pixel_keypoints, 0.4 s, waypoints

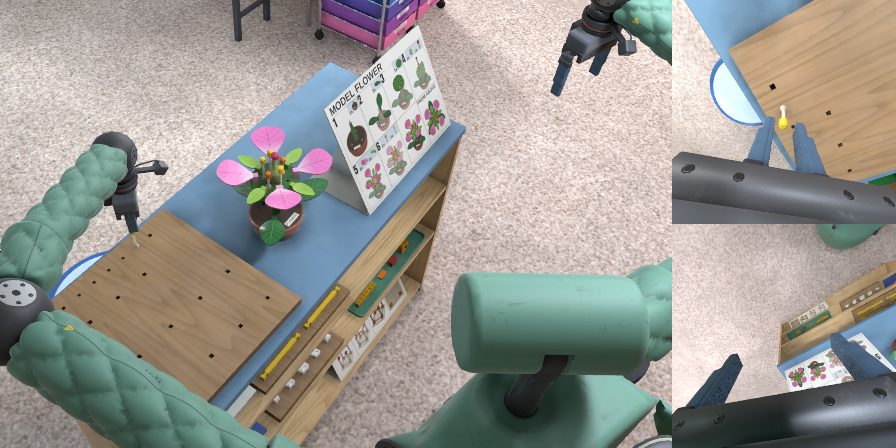R 489 -296 1399, -5 64 77, -80 43 -42, 110. L -448 -5 1512, -5 64 77, 27 75 -60, 24. Camera 1293, 5 -64 -77

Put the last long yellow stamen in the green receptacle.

R758207500 L289454514300518514298496513
